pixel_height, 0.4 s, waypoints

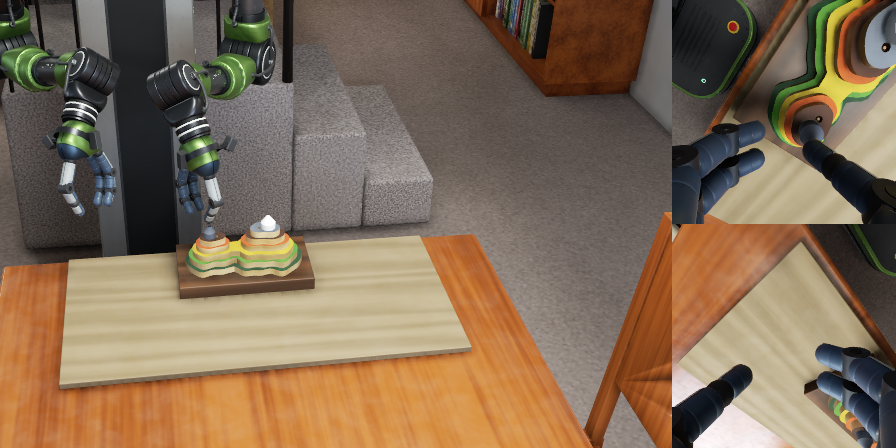R -408 929 1508, 15 95 -26, 44 17 88, 47, tips 0 -32 145, 12 32 147, -12 32 147. L -212 950 1532, 0 100 0, 65 0 -76, 27, tips 0 23 146, 12 -22 147, -12 -21 147. Camera 1096, 2 54 84, 100 -4 0

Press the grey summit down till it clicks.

R090202167500500500499t500500500i500500500m500500500 L210204156493498500542t500523500i500477500m500476500
